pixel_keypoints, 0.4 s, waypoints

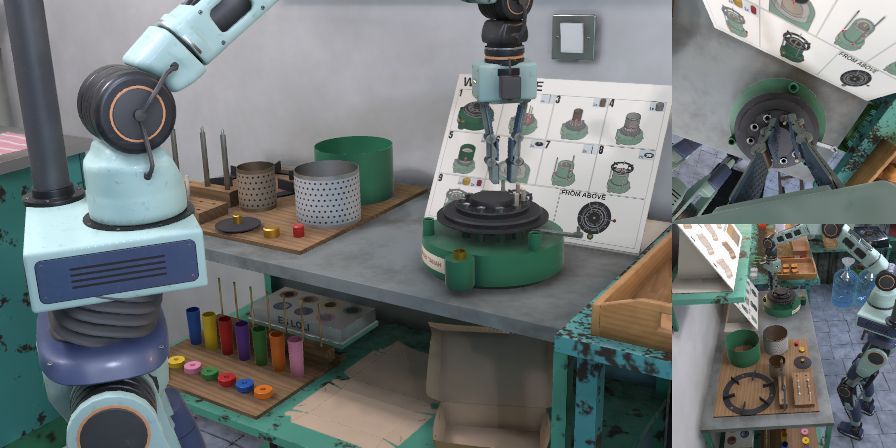R 281 -91 1491, 5 95 31, 100 -6 4, 17. Base. Camera 1408, -5 -95 -31

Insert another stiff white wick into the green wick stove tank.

R634265507623372507645370507 B500500500
